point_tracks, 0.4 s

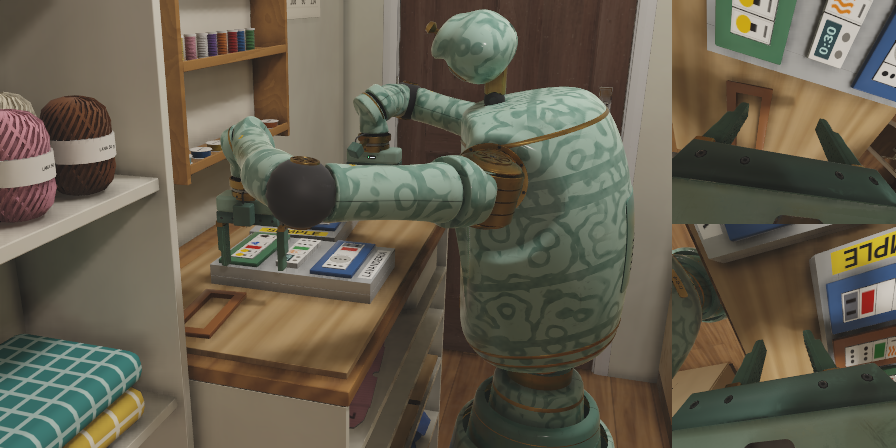R 83 -45 1513, 1 95 30, -96 -8 28, 53. L -145 64 1229, 1 95 31, 97 7 -24, 94. Base. Camera 532, 0 -95 -31
0: (373.4, 147.6, 1.477)
1: (389.4, 203.3, 1.503)
2: (356.9, 201.0, 1.524)
10: (249.6, 193.8, 1.192)
11: (283.6, 262.0, 1.215)
12: (222.9, 256.7, 1.243)
base: (0.000, 0.000, 0.000)

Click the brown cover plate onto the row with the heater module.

0: (373.2, 147.7, 1.477)
1: (389.3, 203.4, 1.503)
2: (356.8, 201.1, 1.524)
10: (203.4, 208.1, 1.152)
11: (239.4, 278.4, 1.176)
12: (177.0, 273.0, 1.201)
